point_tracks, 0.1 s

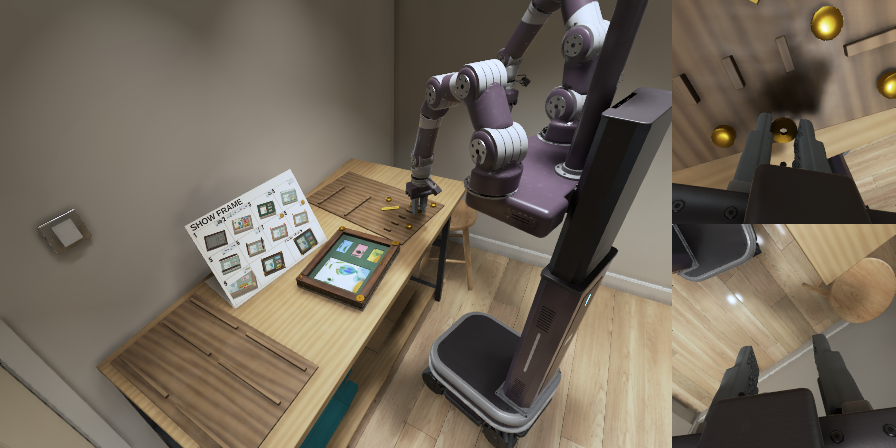R 595 -375 1329, 8 79 60, -48 -50 72, 50. L 319 -56 1386, 9 78 61, 95 -26 19, 23. Base. Camera 870, -9 -80 -60
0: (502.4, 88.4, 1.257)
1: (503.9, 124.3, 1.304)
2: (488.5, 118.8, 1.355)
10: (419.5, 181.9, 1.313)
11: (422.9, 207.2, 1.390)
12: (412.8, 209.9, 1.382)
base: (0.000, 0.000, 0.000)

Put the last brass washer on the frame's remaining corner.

0: (502.7, 88.4, 1.256)
1: (504.2, 124.3, 1.303)
2: (488.8, 118.7, 1.354)
10: (415.3, 177.0, 1.285)
11: (418.0, 203.5, 1.361)
12: (409.6, 205.7, 1.355)
